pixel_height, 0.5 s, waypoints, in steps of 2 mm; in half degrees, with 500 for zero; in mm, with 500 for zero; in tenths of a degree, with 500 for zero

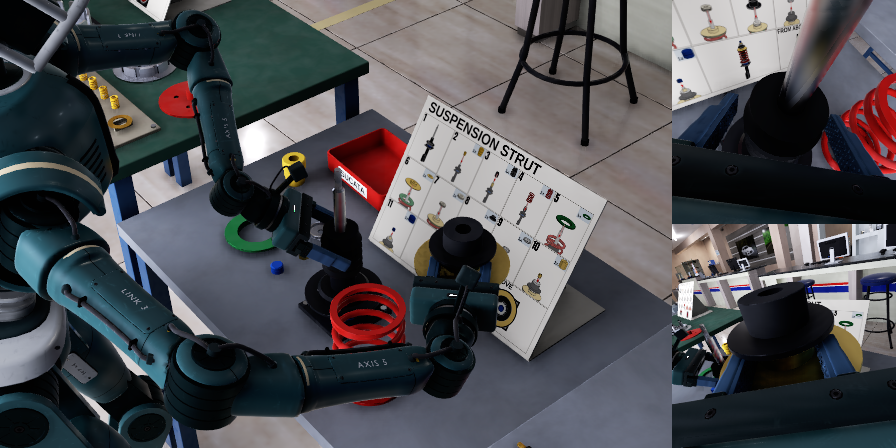R 133 938 1089, 19 0 98, 98 0 -19, 54. L -37 1127 1349, 84 53 -3, -3 -1 -100, 90. Base. Camera 2022, -3 63 78, 100 4 0

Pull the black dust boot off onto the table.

R461254543501500500488 L343243448500500499466
